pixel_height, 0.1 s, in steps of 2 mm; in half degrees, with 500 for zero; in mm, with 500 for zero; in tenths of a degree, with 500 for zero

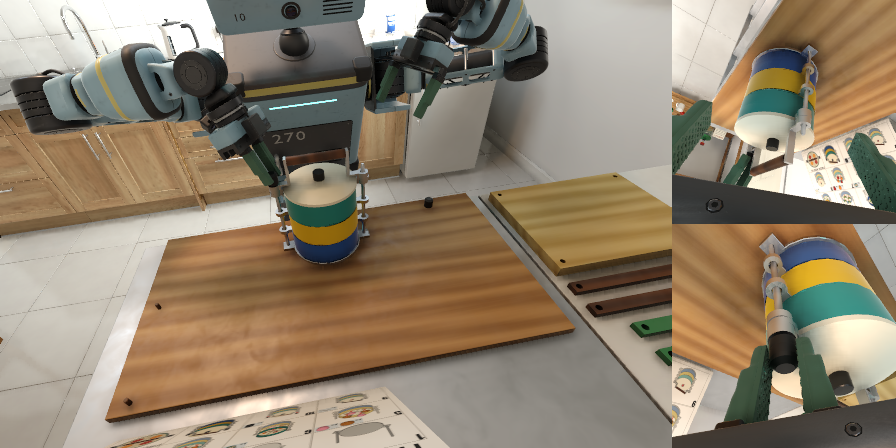R -155 331 538, 39 91 -14, 35 0 94, 21. L 117 261 677, -46 84 -29, 54 0 -84, 110. Base. Camera 1410, -5 66 75, 100 7 0

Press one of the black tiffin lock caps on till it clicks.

R270179534500500500480 L399102575
